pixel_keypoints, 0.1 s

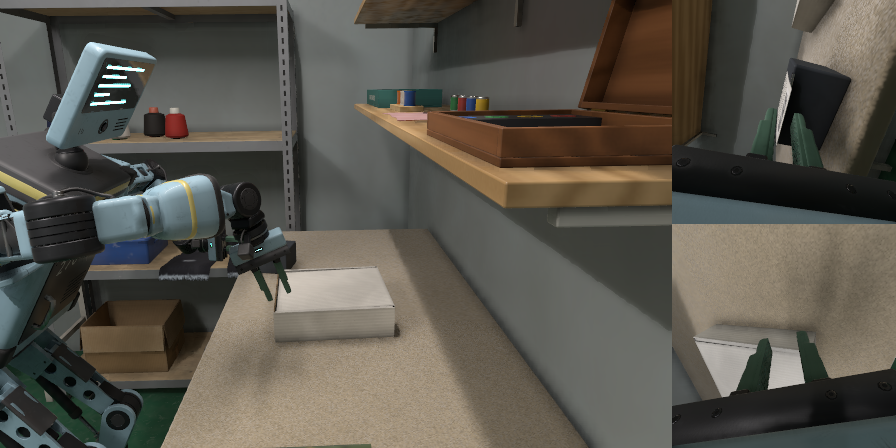R -122 139 1015, 34 88 33, -91 39 -11, 30. L -295 66 1580, 98 5 -19, 1 96 27, 18. Base. Camera 561, -1 -96 -27

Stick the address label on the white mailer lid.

R419523500452590500430605500 L379526498413535497412523499
